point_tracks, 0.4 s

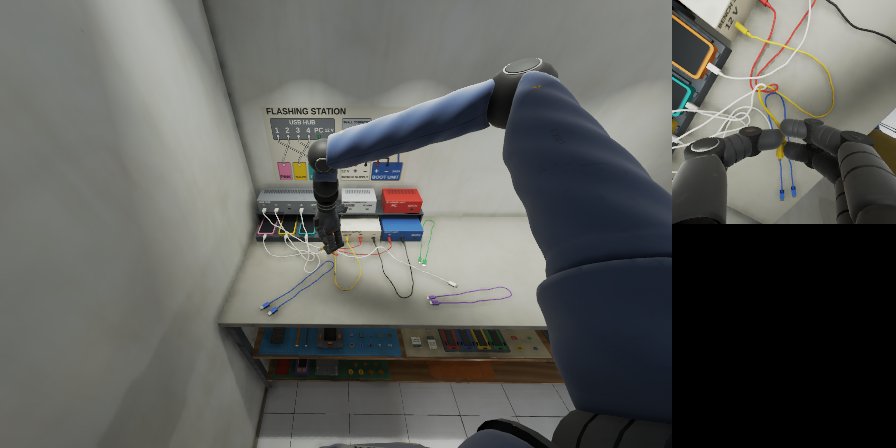R -30 83 840, 0 77 64, 55 54 -64, 0, tips 0 -13 159, 15 5 159, -15 10 160. Base. Camera 753, 0 -76 -65
0: (326.1, 220.4, 0.763)
1: (325.7, 243.5, 0.846)
2: (328.5, 246.7, 0.834)
3: (0.000, -0.013, 0.159)
4: (0.015, 0.005, 0.159)
5: (-0.015, 0.010, 0.160)
base: (0.000, 0.000, 0.000)

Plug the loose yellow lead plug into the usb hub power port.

0: (326.5, 200.5, 0.740)
1: (327.2, 226.1, 0.825)
2: (327.7, 229.7, 0.810)
3: (0.000, -0.004, 0.154)
4: (0.015, -0.001, 0.156)
5: (-0.015, 0.002, 0.156)
